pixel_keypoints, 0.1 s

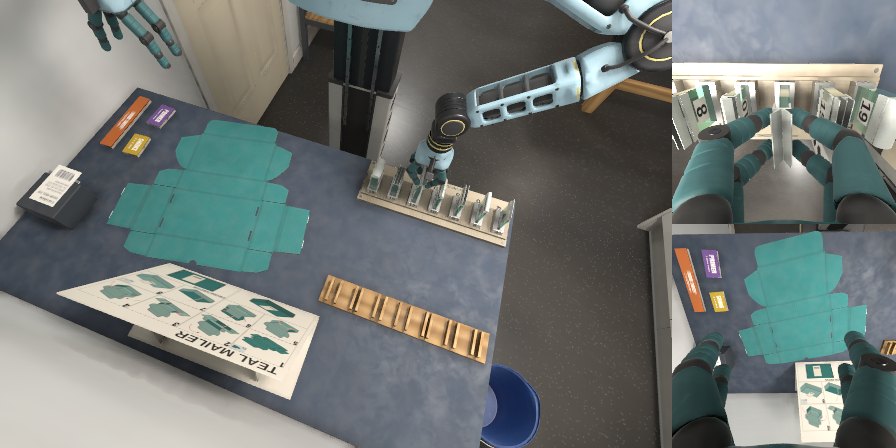R -376 -339 622, -2 43 90, 94 32 -14, 112, tips 19 -66 131, 19 66 131, -19 66 131, -19 -66 131. L 230 -123 853, -2 43 90, -94 -32 14, 10, tips 19 11 130, 19 -15 131, -19 -14 131, -19 13 130. Base. Camera 830, 2 -43 -90

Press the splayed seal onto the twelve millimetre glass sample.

R264137500i500500500m500500500r500500500 L597389510581431508588434509t500476486i500538474m500539472r500463474 B500500500
